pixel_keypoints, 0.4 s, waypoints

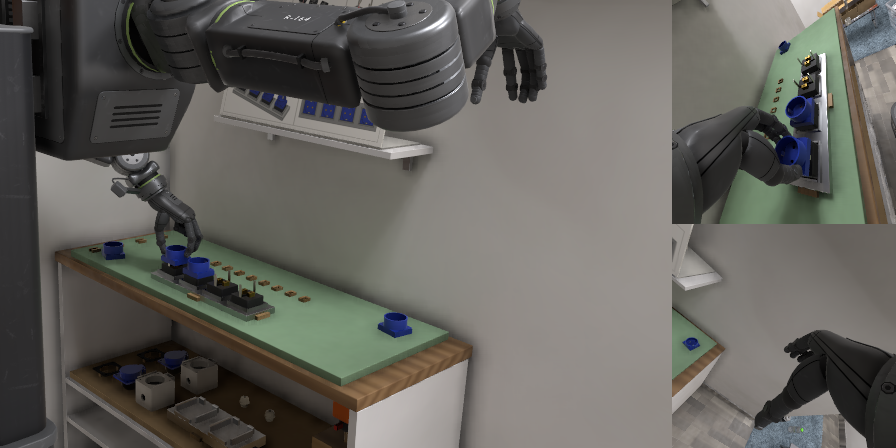R 208 -166 1020, -6 96 26, 68 -15 72, 81, tips 13 -10 103, 18 89 104, 3 90 105, -11 90 102, -24 88 86. L -313 50 1554, -5 96 28, -99 -8 10, 34, tips 13 -15 104, 21 -62 105, 5 -62 105, -8 -35 47, -18 -35 43. Base. Camera 550, 6 -96 -26

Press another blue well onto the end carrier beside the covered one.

R670163500 L341459502332546502350549503t501480496i498511498m500511497r500500500l500500500 B500500500
